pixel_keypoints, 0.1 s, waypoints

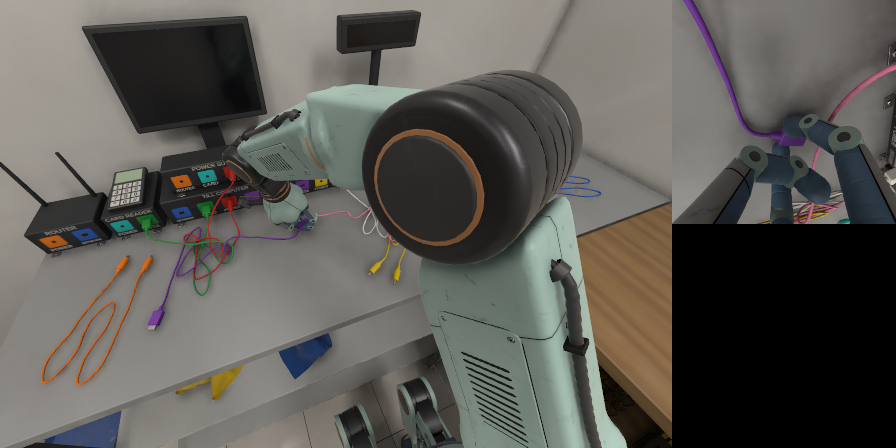R -90 4 648, 18 47 87, 53 -79 31, 22, tips 0 28 102, 14 0 145, -14 4 146. Base. Head -21 47. Camera 490, 0 -68 -73

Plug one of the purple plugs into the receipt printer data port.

R446462501460508505466495498t500500500i480502492m520495489 B500499500 E503500
